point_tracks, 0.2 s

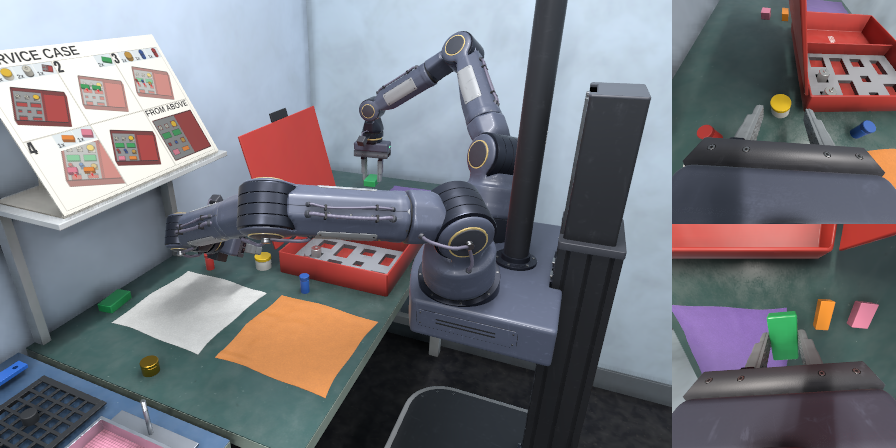R 119 -153 1619, 3 91 42, -94 -13 33, 39. L -223 58 1234, 45 18 88, 85 21 -48, 58. Base. Camera 657, -3 -91 -42
0: (371.4, 140.5, 1.569)
1: (379.9, 177.1, 1.609)
2: (362.7, 175.5, 1.629)
10: (213.8, 238.8, 1.129)
11: (257.8, 249.7, 1.215)
12: (233.7, 242.5, 1.252)
base: (0.000, 0.000, 0.000)

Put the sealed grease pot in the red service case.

0: (371.4, 140.4, 1.569)
1: (379.6, 177.0, 1.609)
2: (363.0, 175.4, 1.628)
10: (216.6, 238.0, 1.149)
11: (258.2, 256.4, 1.230)
12: (235.4, 248.4, 1.270)
